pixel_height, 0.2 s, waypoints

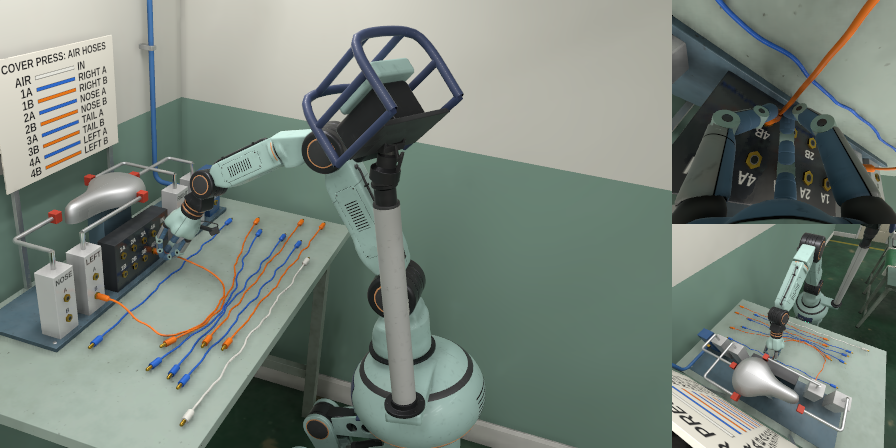R -378 860 1480, -48 88 6, -14 -1 -99, 5, tips 0 -17 146, 9 2 149, -1 5 147. Base. Camera 919, 4 44 90, 100 -10 0

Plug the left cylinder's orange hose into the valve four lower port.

R162252058500499501495t500504499i486495493m507491495 B500500500
